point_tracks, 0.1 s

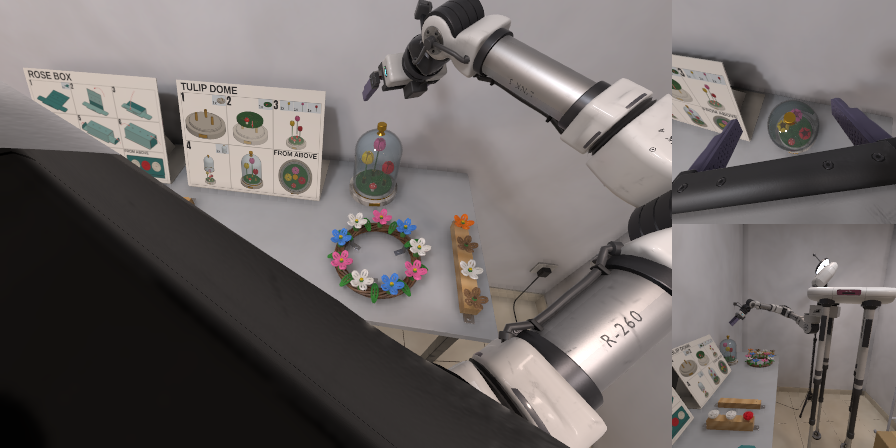R 124 -292 621, -18 -7 98, 96 -22 16, 110. Base. Head 34 52. Camera 635, 0 -62 -78
0: (417.4, 62.1, 0.504)
1: (363.6, 93.1, 0.611)
2: (419.1, 84.7, 0.632)
base: (0.000, 0.000, 0.000)
head: (0.599, 0.901)

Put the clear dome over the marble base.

done
